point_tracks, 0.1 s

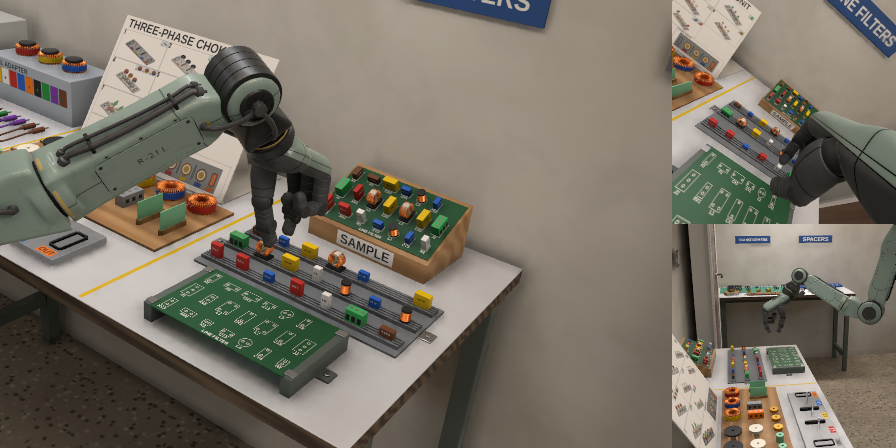R -77 7 1014, -11 89 44, 56 -31 77, 11, tips 19 35 149, 21 78 150, 8 52 90, -13 48 80. Base. Camera 628, 12 -89 -45
0: (286.7, 147.2, 0.961)
1: (272.3, 231.7, 1.002)
2: (286.1, 224.5, 1.026)
3: (0.019, 0.035, 0.149)
4: (0.021, 0.078, 0.150)
5: (0.008, 0.052, 0.090)
6: (-0.013, 0.048, 0.080)
base: (0.000, 0.000, 0.000)

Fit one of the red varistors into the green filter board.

0: (290.3, 153.5, 0.978)
1: (276.2, 236.2, 1.020)
2: (289.8, 229.1, 1.043)
3: (0.019, 0.034, 0.149)
5: (0.008, 0.053, 0.089)
